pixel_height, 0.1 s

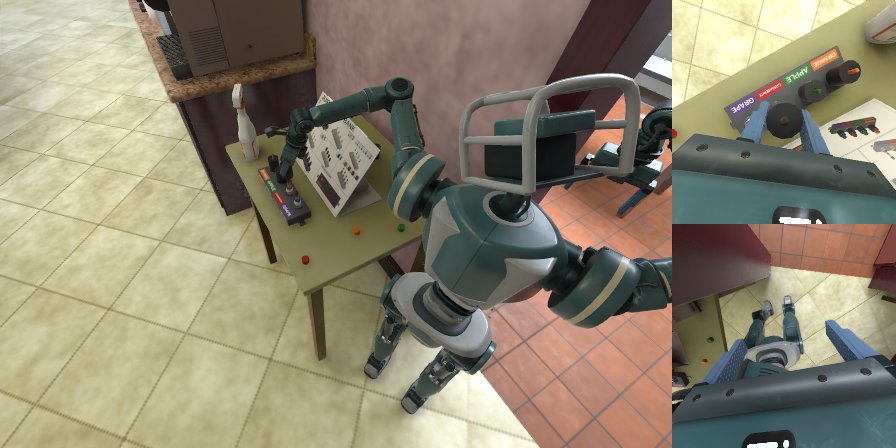R 632 547 528, -1 100 -1, 75 0 -66, 110. L -170 740 844, -35 93 7, 20 0 98, 42. Base. Camera 907, 1 78 62, 100 -1 0

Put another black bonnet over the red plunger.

R595195360 L285167164500500500495 B500500500
